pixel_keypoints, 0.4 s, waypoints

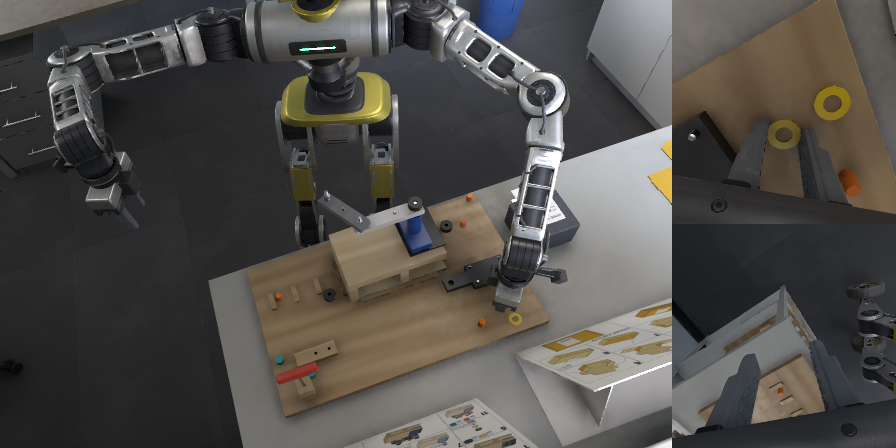R -400 -23 1021, 10 53 84, 3 -85 53, 44. L 366 167 1130, 10 54 84, -37 80 -47, 27. Base. Camera 1109, -10 -53 -84

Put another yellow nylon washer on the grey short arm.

R270426500 L675573496662622498667598495 B500500500
